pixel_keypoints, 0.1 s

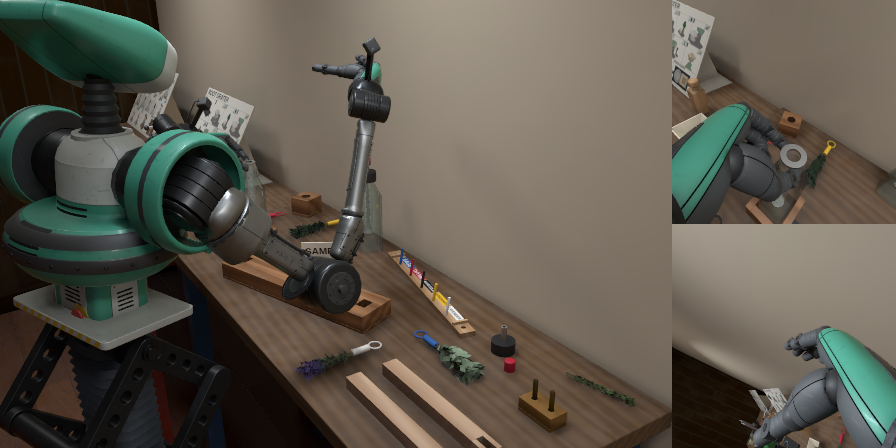R 8 -329 1433, -67 -39 63, 74 -27 62, 96, tips 15 -12 123, 21 106 124, 4 106 125, -13 107 122, -28 104 102. L -227 -151 1742, 74 63 22, -8 42 -90, 11, tips 15 -28 124, 15 -64 125, 7 -44 66, -10 -42 59, -21 -41 54. Base. Camera 724, -4 -92 -38

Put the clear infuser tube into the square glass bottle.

R544283500t500500500 L372364500408415498410407502t500502500i500498500m500500500l501500499 B500500500
